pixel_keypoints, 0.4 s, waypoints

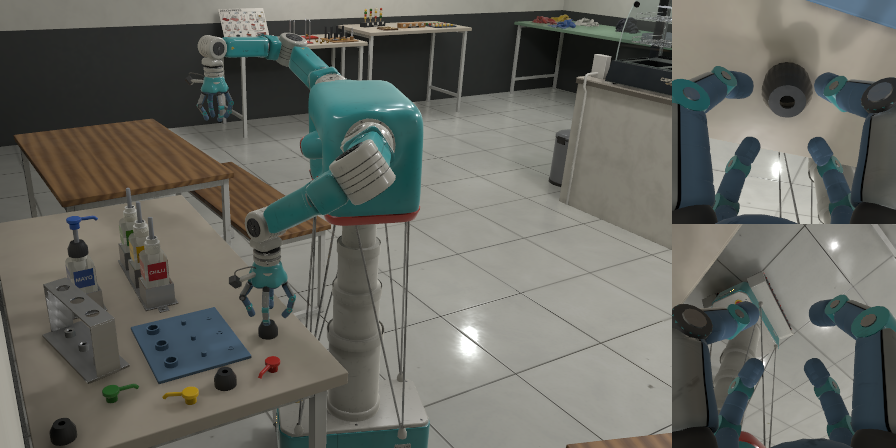R -383 -347 2142, -2 92 39, 87 -18 46, 49, tips 0 -31 123, 31 0 123, 0 31 123, -31 0 123. L -150 196 1489, -2 92 38, -100 -2 0, 58, tips 0 36 123, 36 0 123, 0 -35 123, -35 0 123. Base. Camera 825, 2 -92 -39

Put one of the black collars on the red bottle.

R378281500371339501389335499t500500500i500500500m500499500r501500500 L431567506413638506450639506t500500500i500500500m500501500r500500500 B500500500
